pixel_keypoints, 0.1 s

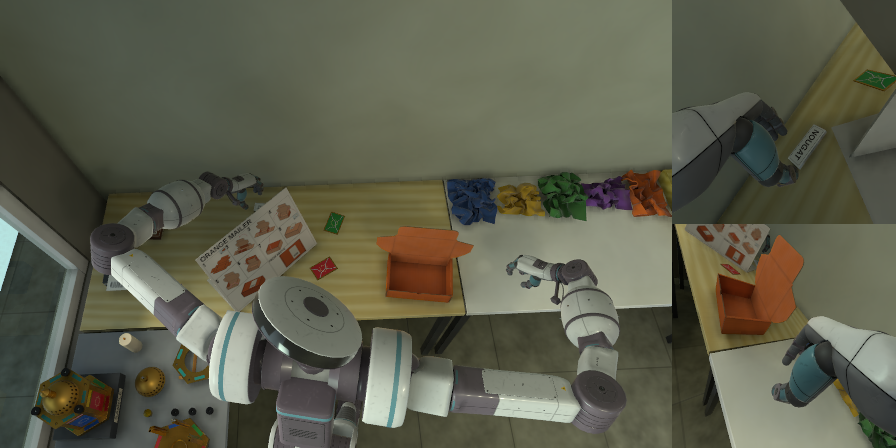R 651 193 1724, -6 42 90, -69 -67 27, 23, tips 22 28 153, 22 88 154, 9 54 93. L -340 -104 1950, 9 50 86, -55 75 -38, 62, tips 21 -17 153, 30 -99 155, 6 -99 154. Base. Camera 2578, -1 -47 -88

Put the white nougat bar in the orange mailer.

R693561500t500500500i500500500m500500500 L409437506412473506423450506t500499500m500500500 B500500500
